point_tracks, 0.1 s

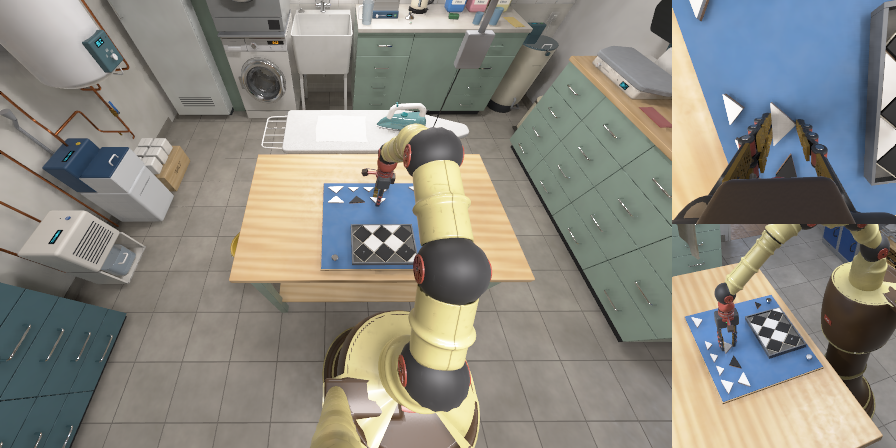R 198 -119 1108, 0 52 86, -11 85 -51, 38. Base. Camera 1809, 0 -51 -86
0: (381.4, 180.8, 1.005)
1: (377.2, 193.0, 1.123)
2: (377.0, 202.9, 1.093)
base: (0.000, 0.000, 0.000)

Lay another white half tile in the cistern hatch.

0: (381.8, 179.3, 0.996)
1: (377.6, 192.2, 1.113)
2: (377.4, 201.3, 1.085)
